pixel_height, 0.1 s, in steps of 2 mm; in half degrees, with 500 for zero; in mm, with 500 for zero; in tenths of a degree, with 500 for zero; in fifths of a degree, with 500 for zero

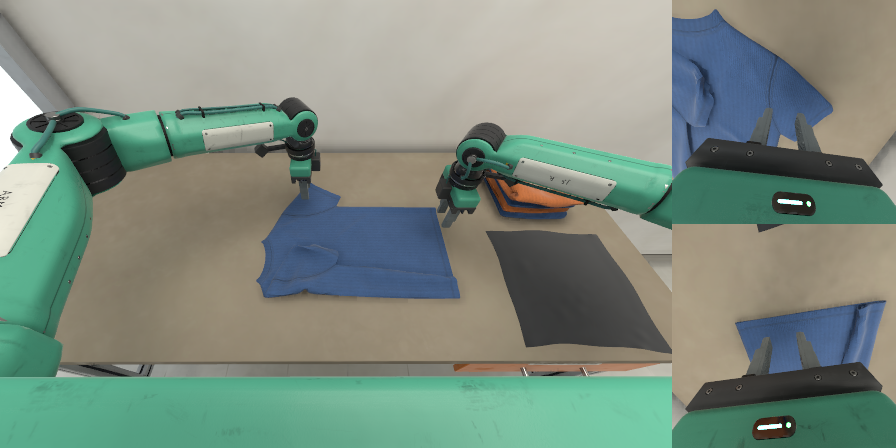R 274 526 434, -1 100 0, 1 0 -100, 37. L -84 529 531, 0 100 -1, 0 1 100, 34. Base. Head 0 52. Camera 1408, 0 79 61, 100 0 0

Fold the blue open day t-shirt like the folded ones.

R440209435500500500500 L306184434500500500500 B500500500
